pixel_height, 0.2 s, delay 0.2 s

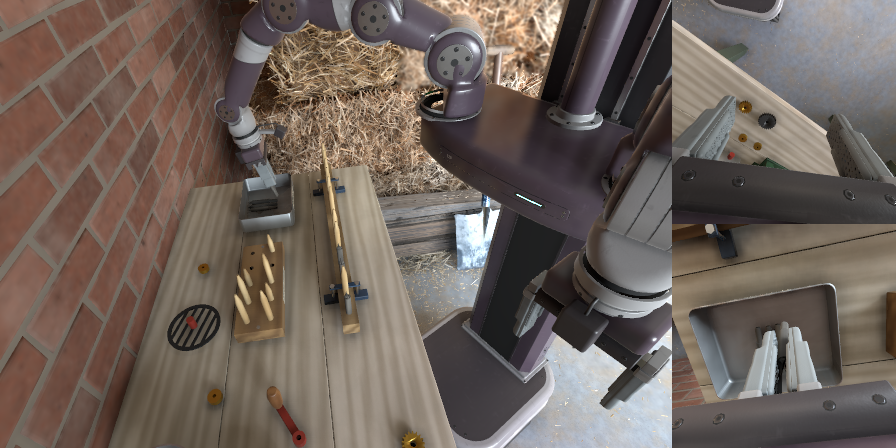R -232 563 825, 19 98 2, 11 0 -99, 12. L 226 409 207, 0 100 0, 56 0 -83, 94. Base. Camera 684, -6 67 74, 100 9 0

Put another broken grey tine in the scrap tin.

R271187092500500500488 L565355275 B500500500
